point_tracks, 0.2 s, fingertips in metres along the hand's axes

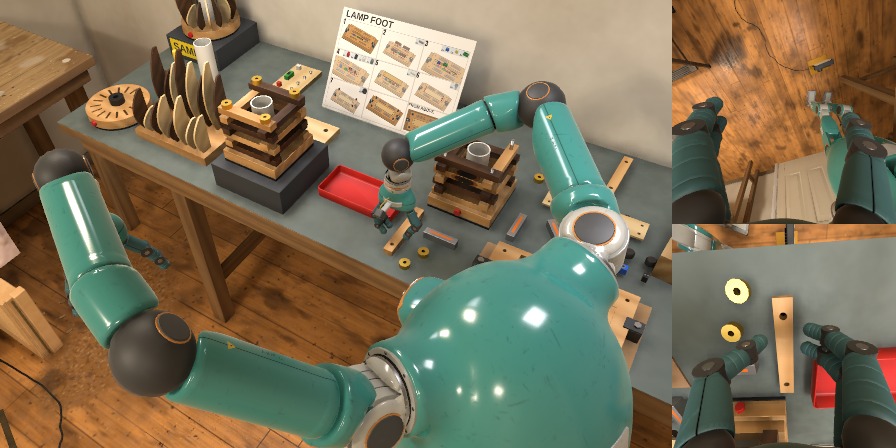R 145 15 1443, 6 69 72, -83 -37 41, 38, tips 0 -27 145, 12 29 147, -12 26 147. L -351 95 975, 6 68 73, 84 -42 33, 126, tips 0 75 145, 12 -74 147, -12 -74 147. Base. Camera 1112, -5 -69 -73
0: (396.4, 193.0, 1.356)
1: (406.3, 233.7, 1.431)
2: (385.2, 224.8, 1.455)
3 thumb: (0.000, -0.027, 0.145)
4 index: (0.012, 0.029, 0.147)
5 middle: (-0.012, 0.026, 0.147)
10: (92.3, 231.8, 0.888)
11: (160.6, 261.4, 0.999)
12: (73.8, 302.6, 0.951)
13 thumb: (0.000, 0.075, 0.145)
14 index: (0.012, -0.074, 0.147)
15 middle: (-0.012, -0.074, 0.147)
base: (0.000, 0.000, 0.000)

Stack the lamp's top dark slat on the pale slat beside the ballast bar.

0: (396.4, 175.9, 1.318)
1: (406.8, 217.8, 1.395)
2: (384.7, 210.6, 1.415)
3 thumb: (0.000, -0.028, 0.145)
4 index: (0.012, 0.027, 0.147)
10: (92.4, 231.9, 0.888)
11: (160.6, 261.5, 0.999)
12: (73.8, 302.7, 0.951)
